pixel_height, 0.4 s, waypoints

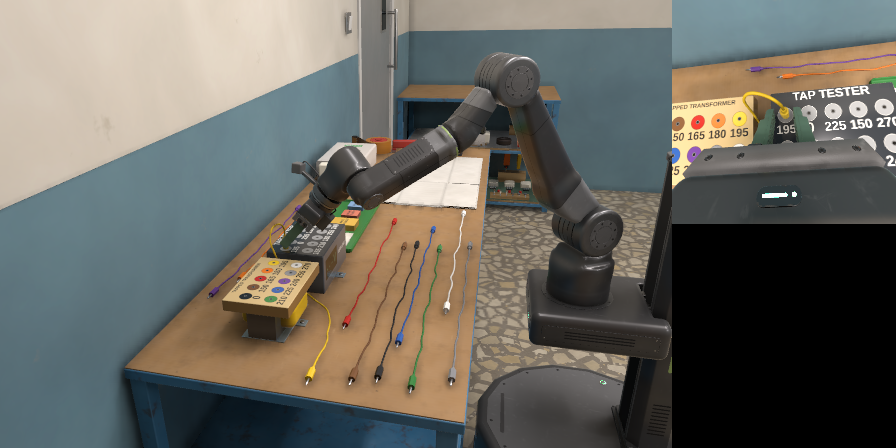R -121 508 1163, -63 76 14, 26 4 96, 26. Base. Camera 628, -1 38 93, 100 3 0

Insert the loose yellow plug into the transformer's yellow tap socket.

R312217178494506497500 B500500500
